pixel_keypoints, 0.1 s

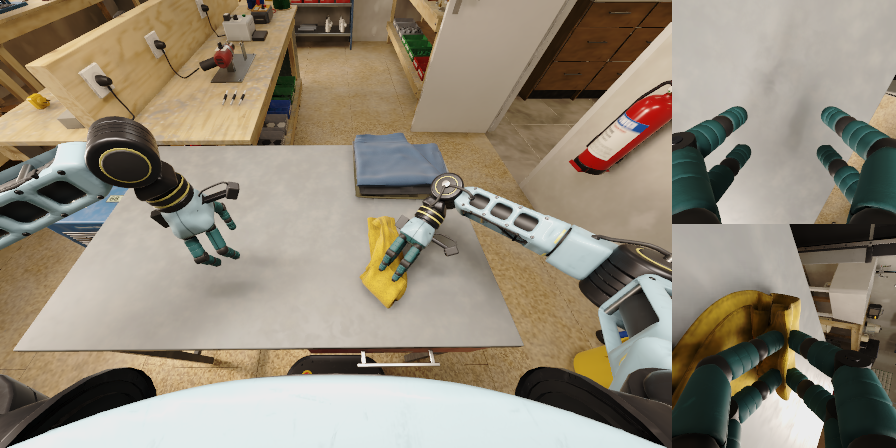R 128 108 523, -57 82 7, -35 -16 -92, 0, tips 19 -7 130, 19 9 132, -19 7 132, -19 -9 131. L -229 37 456, 14 57 81, 34 74 -58, 58, tips 19 37 131, 19 -37 131, -19 -37 131, -19 38 131. Base. Head 0 55. Camera 661, 0 -57 -82

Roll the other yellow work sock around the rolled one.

R583507496t500526483i500458466m500461468r500538470 L347469500389547504386506496t500501499i500499500m500499499r500500500 B500500500
